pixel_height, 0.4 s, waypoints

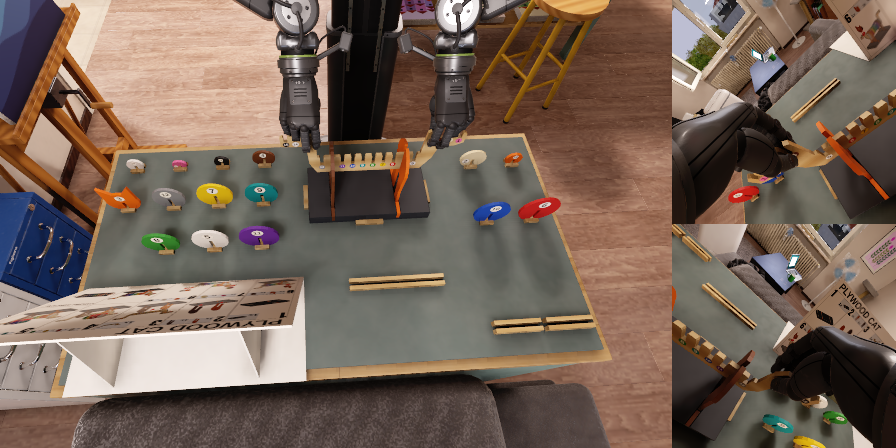R -38 506 429, 0 100 -1, 5 -1 -100, 3, tips 12 31 105, 20 46 106, 4 47 105, -9 36 47, -18 35 43. L 185 512 441, 0 100 0, -7 0 100, 3, tips 12 -30 105, 20 -46 105, 6 -46 105, -9 -36 47, -18 -35 42. Base. Camera 710, 1 89 46, 100 -1 0

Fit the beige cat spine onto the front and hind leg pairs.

R310138211500500500511t501494500i500507500m500506500r500499501l500500501 L434135204500500500511t500506500i499493500m500493500r500501501l501501501 B500500500
